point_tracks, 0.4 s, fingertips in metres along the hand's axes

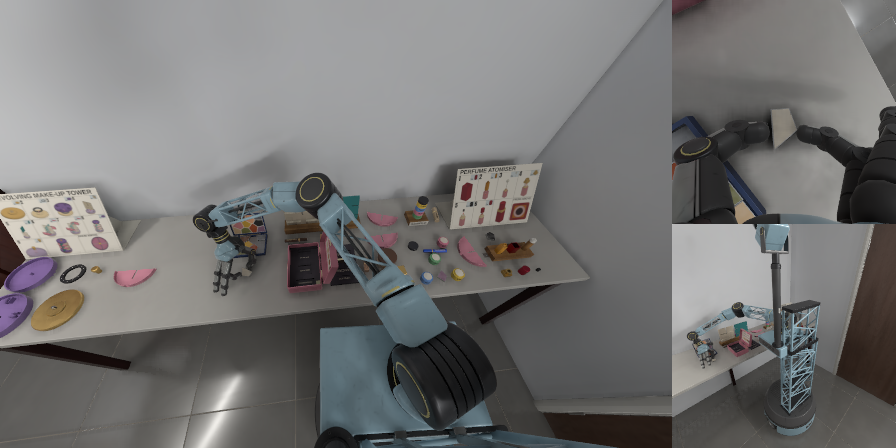R -398 208 977, 28 83 49, -50 56 -66, 33, tips 0 -30 157, 30 122 159, 0 26 159, -30 122 159. Base. Camera 1706, 0 -63 -78
0: (229.8, 249.4, 0.919)
1: (248.5, 266.5, 0.995)
2: (239.1, 274.9, 0.960)
3 thumb: (0.000, -0.030, 0.157)
4 index: (0.030, 0.122, 0.159)
5 middle: (0.000, 0.026, 0.159)
6 ring: (-0.030, 0.122, 0.159)
base: (0.000, 0.000, 0.000)

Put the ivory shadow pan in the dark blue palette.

0: (229.9, 250.3, 0.924)
1: (248.8, 267.0, 1.000)
2: (239.2, 275.7, 0.964)
3 thumb: (0.000, -0.029, 0.157)
4 index: (0.030, 0.125, 0.157)
5 middle: (0.000, 0.028, 0.160)
6 ring: (-0.030, 0.125, 0.157)
